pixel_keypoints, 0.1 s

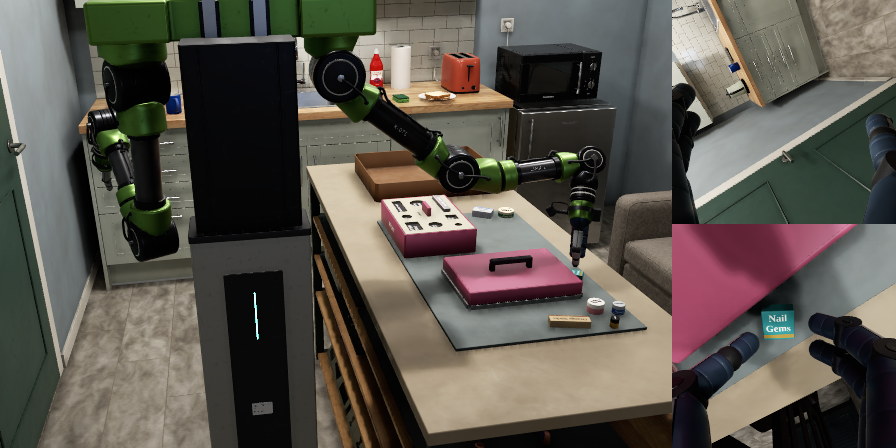R 613 81 1771, 4 92 38, 37 -37 85, 38, tips 0 -28 145, 12 27 147, -12 27 147. L -622 -175 1997, -3 8 100, -38 92 -8, 126, tips 0 75 145, 12 -74 147, -12 -74 147. Base. Camera 827, -2 -93 -38

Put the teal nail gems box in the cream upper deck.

R745492499738565497742550500t500500500i500500499m500500500 L272397500 B500500500
